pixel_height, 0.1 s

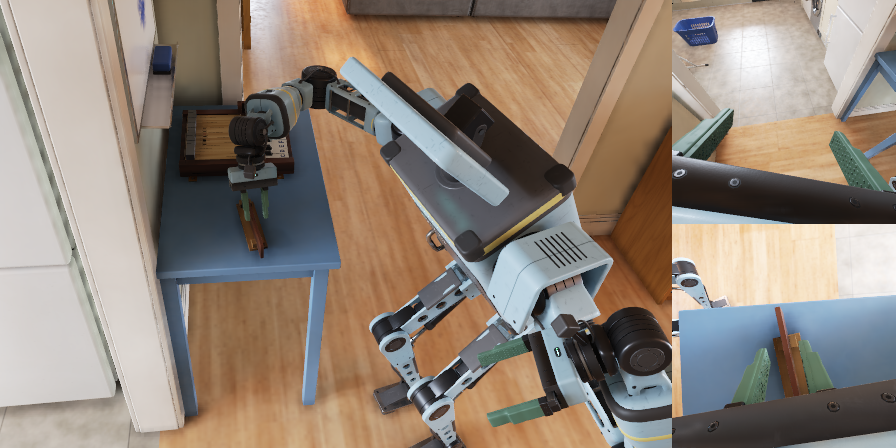R -118 991 1072, 12 92 -38, -95 0 -30, 34. L 291 743 461, -82 57 -3, 12 23 97, 110. Base. Camera 1095, 6 68 73, 100 -8 0

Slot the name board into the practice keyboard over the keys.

R256219083500500500500 L491385352 B500500500
